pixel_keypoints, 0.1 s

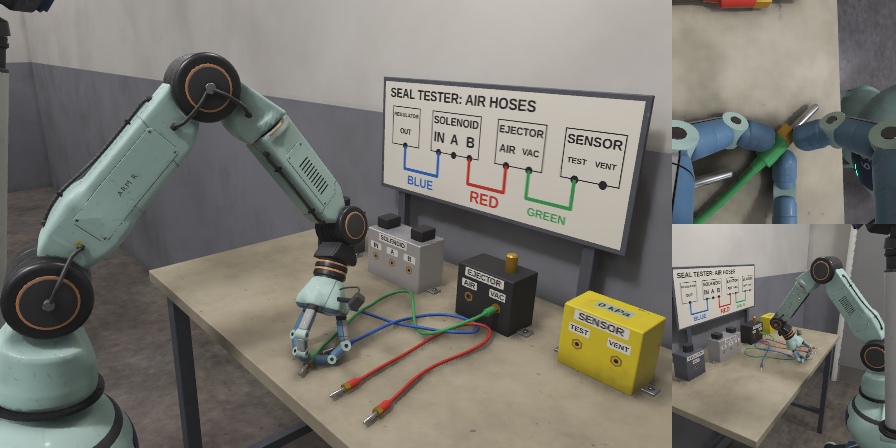R -47 240 948, -23 94 -24, -96 -26 -12, 15, tips 0 -16 132, 14 8 132, -12 7 133. Base. Camera 1388, 0 -95 -32

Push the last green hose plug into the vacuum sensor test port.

R488602498477703496466700498t500503500i495497498m503497497 B500500500
